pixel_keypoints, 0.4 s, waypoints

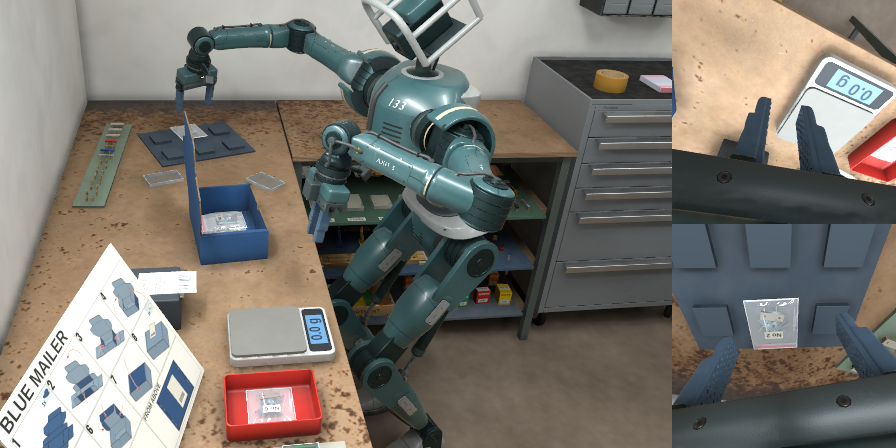R -419 -353 2115, -22 73 65, -73 32 -61, 88. L -41 17 1457, -25 87 42, 37 48 -79, 24. Base. Camera 913, 6 -87 -50

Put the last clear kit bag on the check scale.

R356255528369302526336310532 L493431500483519500475503500 B500500500
